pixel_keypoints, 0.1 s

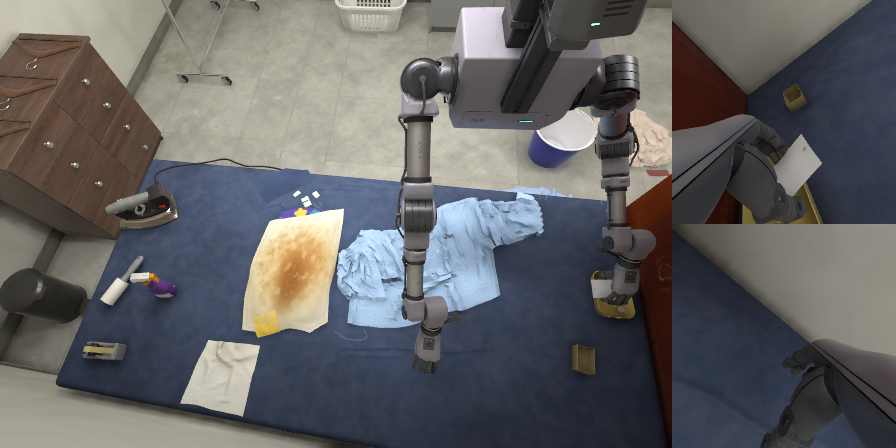R 319 438 1250, 8 42 90, -10 90 -41, 96, tips 15 -12 123, 26 105 124, 5 106 125, -16 106 122, -40 102 103. L 946 233 1293, 8 43 90, 8 -90 42, 52, tips 16 -13 125, 23 -79 126, 5 -79 126, -14 -87 122, -36 -87 110. Base. Camera 1418, -8 -42 -90

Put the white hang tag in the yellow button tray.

R597683500 L795584506770587503775610508t501497500i500501500m500502500r500500500l500499500
